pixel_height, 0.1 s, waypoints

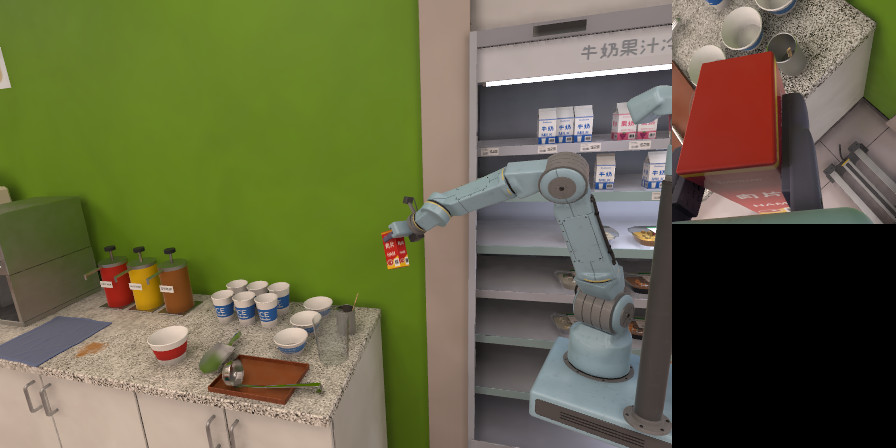R 166 390 1259, -55 57 61, 80 14 59, 39. Base. Camera 777, -2 25 97, 100 8 0

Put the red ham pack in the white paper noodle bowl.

R396236387500501500497 B610540576
